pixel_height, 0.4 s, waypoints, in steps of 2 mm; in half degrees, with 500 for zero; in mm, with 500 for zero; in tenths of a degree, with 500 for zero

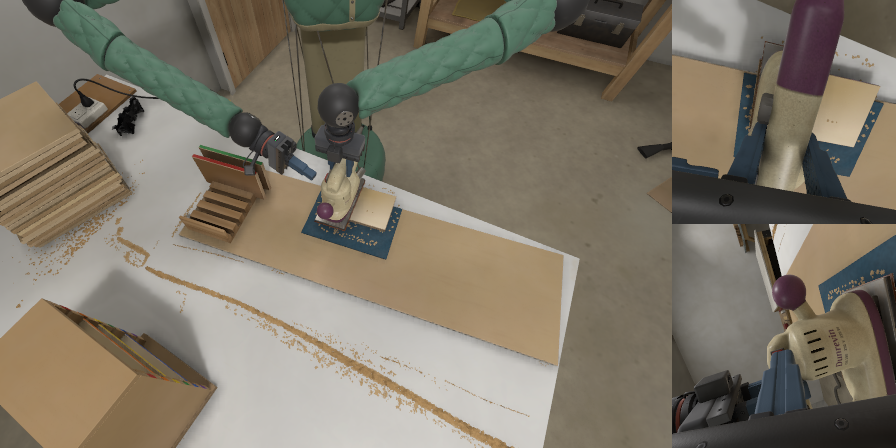R -86 697 543, 81 22 -54, -18 98 13, 0. L -8 709 566, 1 100 -1, 93 -1 -36, 34. Base. Camera 1669, -3 87 49, 100 3 0

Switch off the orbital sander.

R309173486500500500501 L337169477501500501490 B500500500
